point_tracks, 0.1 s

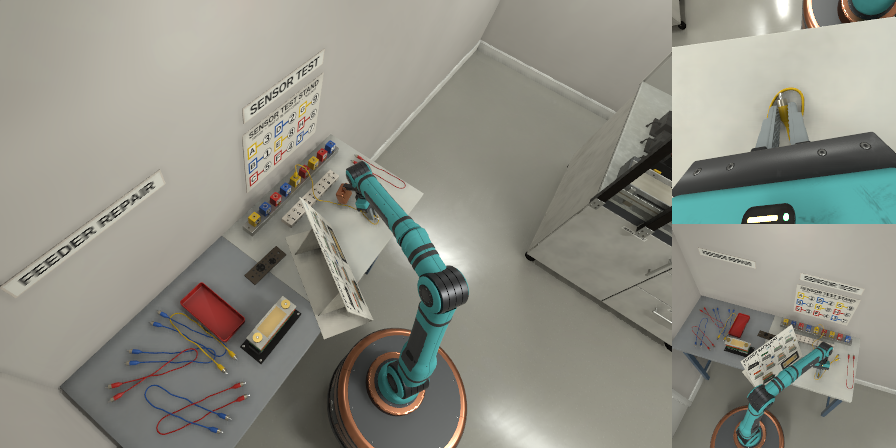R 153 -37 1607, 29 67 68, -46 72 -52, 13. Camera 1339, 15 -51 -85
0: (364.7, 193.3, 1.525)
1: (373.3, 211.3, 1.616)
2: (370.0, 217.0, 1.598)

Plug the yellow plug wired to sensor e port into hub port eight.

0: (364.7, 193.5, 1.527)
1: (372.7, 212.6, 1.613)
2: (370.7, 216.0, 1.603)
